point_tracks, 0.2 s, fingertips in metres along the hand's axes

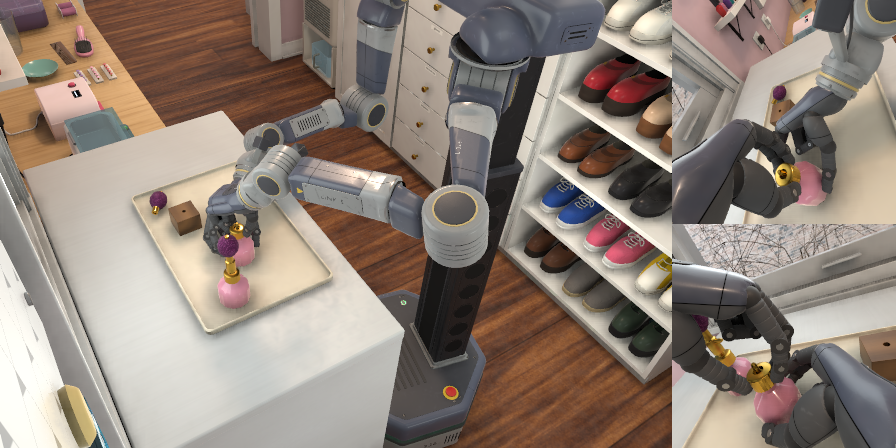R -195 42 1232, 29 94 -16, -93 24 -29, 52, tips 16 12 124, 24 79 125, 7 79 125, -10 43 56, -22 42 50. L -188 9 1192, -3 70 71, 86 38 -34, 20, tips 17 -30 124, 24 -64 125, 6 -66 125, -10 -43 56, -22 -42 51. Base. Camera 936, 3 -71 -70
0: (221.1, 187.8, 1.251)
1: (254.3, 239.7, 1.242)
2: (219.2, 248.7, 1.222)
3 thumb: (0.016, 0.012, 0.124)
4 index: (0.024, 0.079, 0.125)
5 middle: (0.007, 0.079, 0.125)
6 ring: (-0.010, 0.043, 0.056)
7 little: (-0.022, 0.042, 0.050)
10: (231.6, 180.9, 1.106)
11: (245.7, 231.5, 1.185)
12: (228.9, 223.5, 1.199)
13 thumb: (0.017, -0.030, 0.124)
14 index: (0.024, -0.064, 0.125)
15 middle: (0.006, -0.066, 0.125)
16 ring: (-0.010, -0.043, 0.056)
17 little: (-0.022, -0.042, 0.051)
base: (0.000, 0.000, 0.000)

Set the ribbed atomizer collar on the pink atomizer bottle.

0: (220.9, 188.2, 1.251)
1: (250.5, 241.1, 1.241)
2: (222.8, 248.2, 1.224)
3 thumb: (0.014, 0.034, 0.121)
4 index: (0.023, 0.070, 0.124)
5 middle: (0.006, 0.068, 0.123)
7 little: (-0.022, 0.042, 0.051)
10: (230.6, 181.7, 1.106)
11: (240.0, 232.1, 1.184)
12: (232.7, 224.8, 1.197)
13 thumb: (0.014, -0.046, 0.119)
14 index: (0.023, -0.055, 0.122)
15 middle: (0.006, -0.058, 0.123)
16 ring: (-0.010, -0.043, 0.055)
17 little: (-0.021, -0.042, 0.051)
